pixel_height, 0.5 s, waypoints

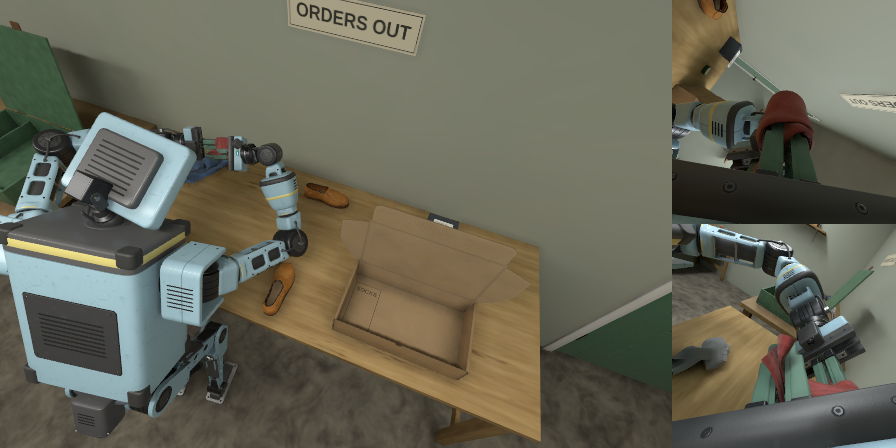R -377 752 850, -98 15 10, -2 -65 76, 4. L -363 776 931, 100 -1 -1, -1 -90 44, 4. Base. Camera 1071, 5 79 61, 100 -6 0

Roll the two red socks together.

R214152313517493495496 L220137316479493495496
